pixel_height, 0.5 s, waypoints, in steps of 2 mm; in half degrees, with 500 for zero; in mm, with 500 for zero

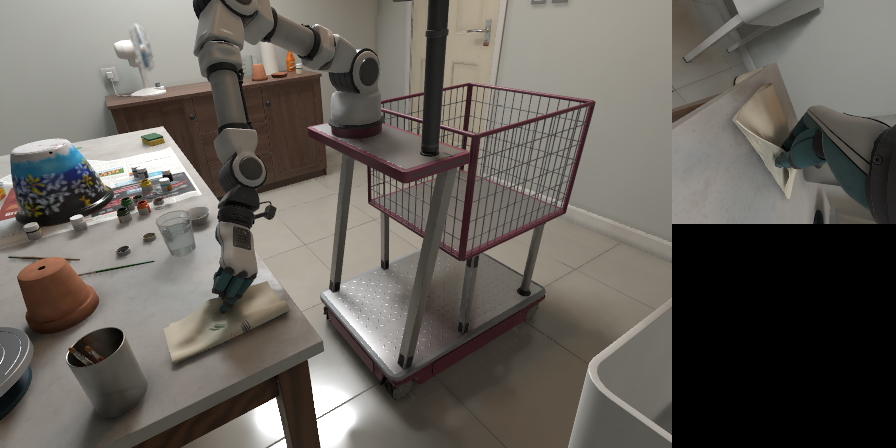R -229 438 509, -51 81 -30, 51 1 -86, 0, tips 15 42 126, 17 55 127, 6 45 64, -10 42 57. Camera 1200, -3 50 87, 100 6 0

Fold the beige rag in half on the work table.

R221299381500500500524t500476498i498521498m500499510r500498508
